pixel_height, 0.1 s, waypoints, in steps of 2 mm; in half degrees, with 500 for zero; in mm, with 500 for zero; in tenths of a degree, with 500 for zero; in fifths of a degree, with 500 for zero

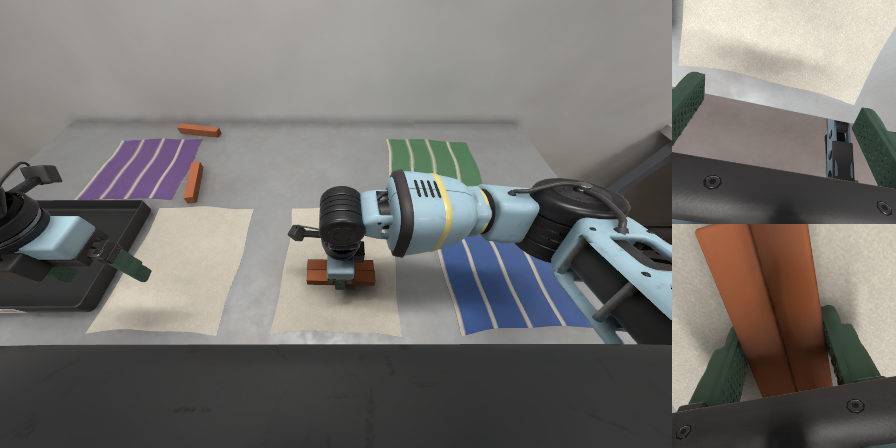R 9 496 214, 0 100 -1, 1 1 100, 52. L -366 346 147, 0 100 0, 100 0 0, 110. Base. Head 0 55. Camera 1311, 0 82 57, 100 0 0

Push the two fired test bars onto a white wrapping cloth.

R339272407500500500488 L102272483500500500500 B500500500 E504497
